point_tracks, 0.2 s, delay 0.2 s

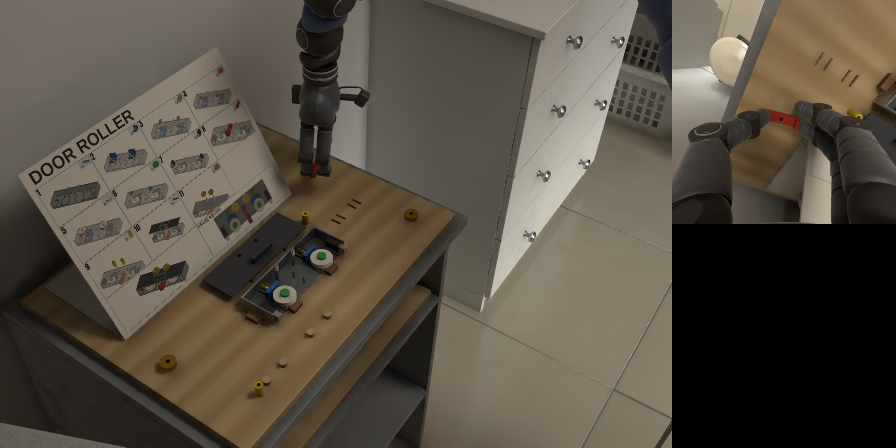R -28 -121 1503, -1 73 69, -18 68 -71, 33, tips 0 -30 177, 15 22 177, -15 30 178. Base. Camera 1023, 0 -72 -69
0: (319.3, 104.1, 1.420)
1: (322.4, 148.9, 1.522)
2: (316.8, 166.6, 1.484)
3: (0.000, -0.030, 0.177)
4: (0.015, 0.022, 0.177)
5: (-0.015, 0.030, 0.178)
base: (0.000, 0.000, 0.000)

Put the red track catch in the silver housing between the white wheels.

0: (318.9, 101.3, 1.412)
1: (321.2, 148.5, 1.509)
2: (317.5, 161.6, 1.482)
3: (0.000, -0.024, 0.175)
4: (0.015, 0.023, 0.177)
5: (-0.015, 0.024, 0.177)
